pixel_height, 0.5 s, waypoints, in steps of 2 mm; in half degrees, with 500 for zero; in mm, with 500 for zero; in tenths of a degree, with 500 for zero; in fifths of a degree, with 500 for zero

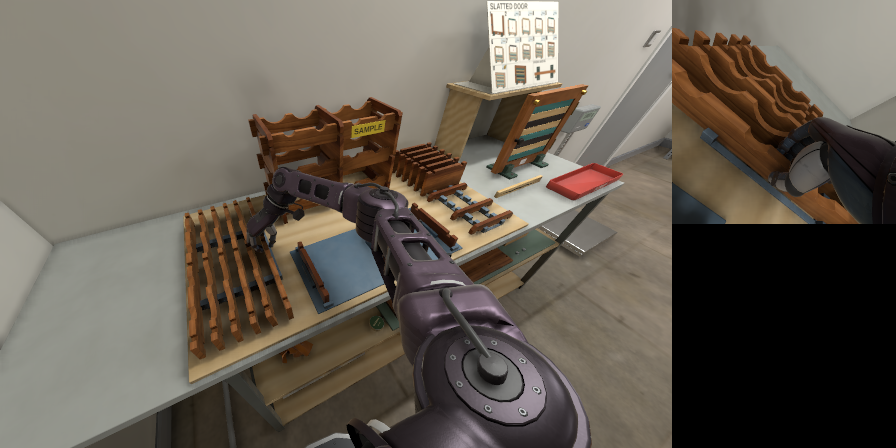R -197 496 456, 0 100 1, -90 0 -44, 15, tips 12 25 104, 20 53 105, 5 53 105, -8 34 55, -18 33 50. Base. Head -42 42. Camera 1353, 0 67 74, 100 0 0

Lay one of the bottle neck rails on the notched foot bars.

R264245428500500500485t500505500i500496500m501493500r500500499l500500500
